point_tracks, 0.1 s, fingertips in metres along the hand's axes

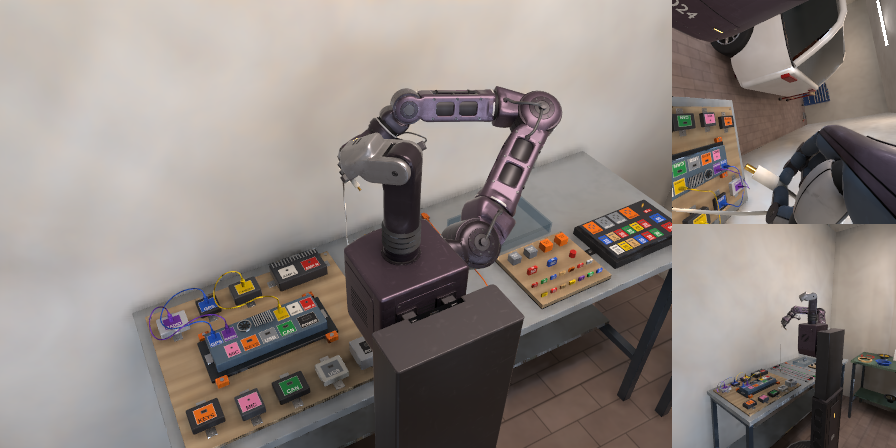R 26 -100 1354, -38 48 79, -64 48 -60, 0, tips 15 31 90, 16 45 92, 6 38 53, -9 36 47, -18 35 42. Base. Camera 1311, -6 -75 -65
0: (370.2, 144.8, 1.259)
1: (349.8, 174.9, 1.360)
2: (344.1, 179.0, 1.348)
3 thumb: (0.015, 0.031, 0.090)
4 index: (0.016, 0.045, 0.092)
5 middle: (0.006, 0.038, 0.053)
6 ring: (-0.009, 0.036, 0.047)
7 little: (-0.018, 0.035, 0.042)
base: (0.000, 0.000, 0.000)

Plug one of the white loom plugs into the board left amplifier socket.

0: (372.9, 164.2, 1.289)
1: (352.7, 192.3, 1.390)
2: (347.1, 196.4, 1.378)
3 thumb: (0.016, 0.038, 0.087)
4 index: (0.017, 0.038, 0.088)
6 ring: (-0.009, 0.036, 0.046)
